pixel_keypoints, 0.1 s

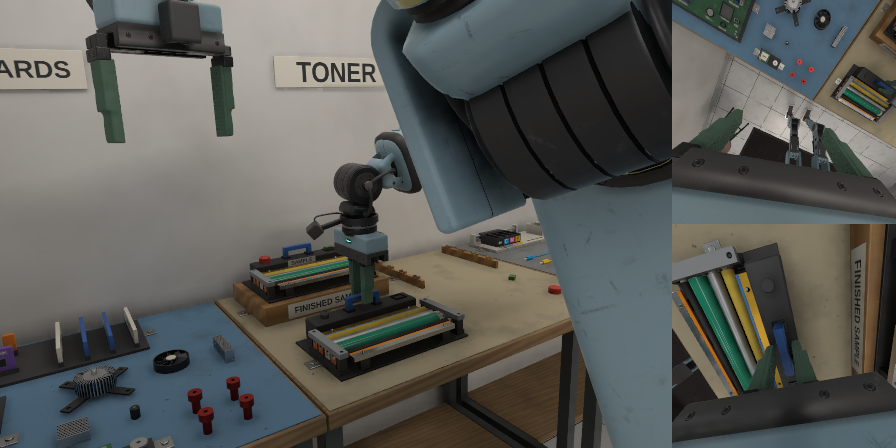R 49 131 889, 5 98 21, -50 -16 85, 23. L -166 -99 491, 5 98 21, 69 -18 70, 110. Base. Camera 384, -5 -98 -21

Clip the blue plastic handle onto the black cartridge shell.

R522510501533609495518597505 L324171500391353500274362500 B500500500
